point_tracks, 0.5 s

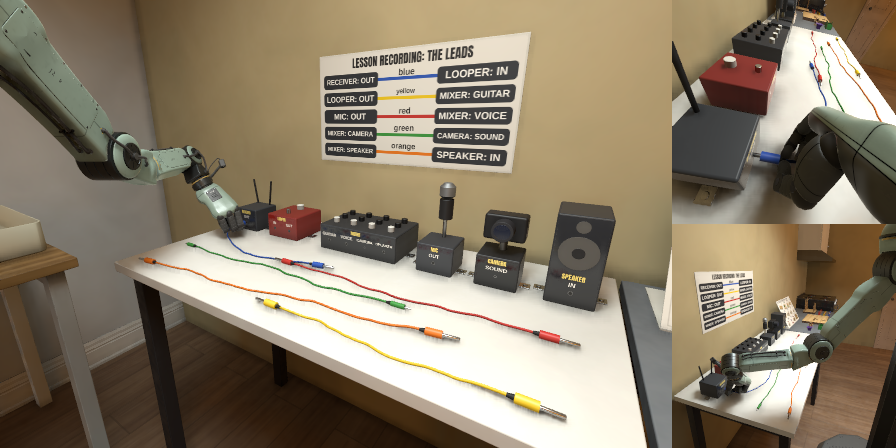R -332 16 1165, 14 76 63, 68 40 -62, 0, tips 21 44 130, 25 65 132, 8 53 89, -13 48 80. Base. Camera 375, -1 -96 -30
0: (222.4, 198.5, 1.089)
1: (233.1, 226.5, 1.171)
2: (236.2, 228.9, 1.159)
3: (0.021, 0.044, 0.130)
4: (0.025, 0.065, 0.132)
5: (0.008, 0.053, 0.089)
6: (-0.013, 0.048, 0.080)
base: (0.000, 0.000, 0.000)

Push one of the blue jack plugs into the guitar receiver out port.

0: (227.5, 197.1, 1.106)
1: (237.7, 224.8, 1.188)
2: (240.7, 227.2, 1.175)
3: (0.025, 0.065, 0.117)
4: (0.029, 0.046, 0.118)
5: (0.008, 0.053, 0.082)
6: (-0.013, 0.048, 0.074)
